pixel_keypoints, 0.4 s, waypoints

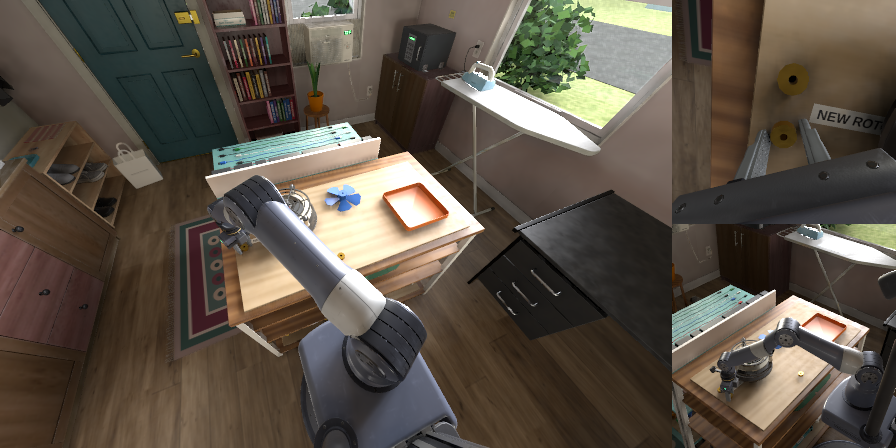R -368 94 902, 0 62 78, 64 -60 48, 39. Base. Head -22 52. Camera 796, 0 -62 -79

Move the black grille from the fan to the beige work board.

R398505495401541493415524499 B501500500 E501499
